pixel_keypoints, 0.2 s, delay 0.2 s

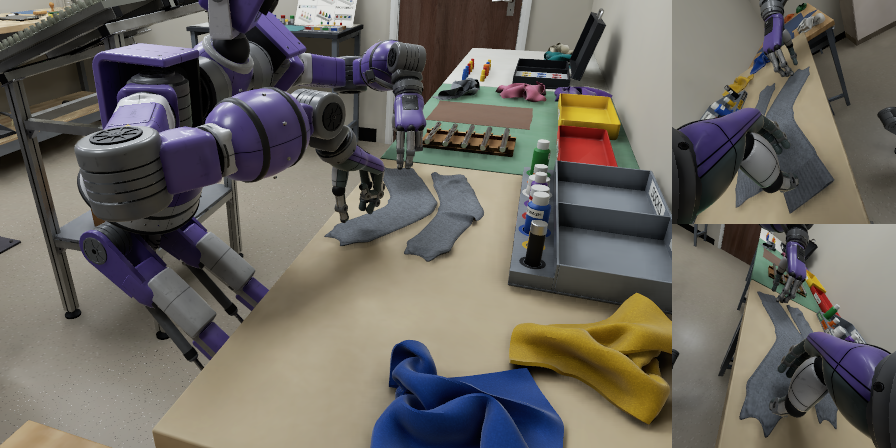R 35 -25 965, 1 90 44, 71 -32 63, 40, tips 15 19 125, 24 74 126, 6 75 125, -10 40 66. L 146 -144 1207, 1 89 45, -3 -45 89, 39, tips 15 -20 125, 24 -74 126, 6 -74 126, -10 -41 66. Base. Camera 455, 0 -89 -45

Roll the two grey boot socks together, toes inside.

R517400514506502515527488511t500499500i500500500m500500500r500500500 L565337510561407512565423507t500500500i500500500r500500500
